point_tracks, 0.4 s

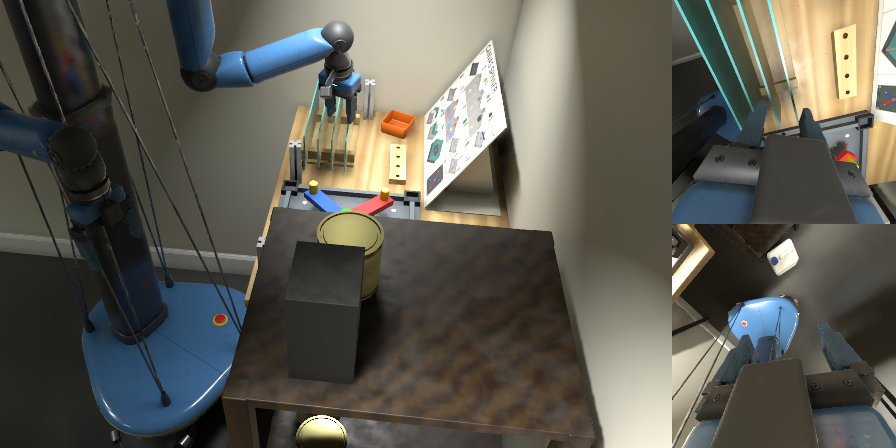R -422 44 1184, 10 78 62, -55 57 -62, 94. L 14 -282 1577, 5 64 77, 85 37 -37, 48. Base. Camera 1043, 2 -73 -69
0: (93.1, 195.8, 1.109)
1: (136.6, 229.1, 1.219)
2: (90.9, 264.1, 1.148)
10: (338.3, 73.8, 1.486)
11: (351.9, 116.8, 1.565)
12: (329.0, 108.6, 1.590)
base: (0.000, 0.000, 0.000)

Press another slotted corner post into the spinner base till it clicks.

0: (93.1, 195.8, 1.109)
1: (136.6, 229.1, 1.219)
2: (90.9, 264.2, 1.148)
10: (353.0, 58.0, 1.552)
11: (365.5, 96.8, 1.642)
12: (340.9, 92.2, 1.655)
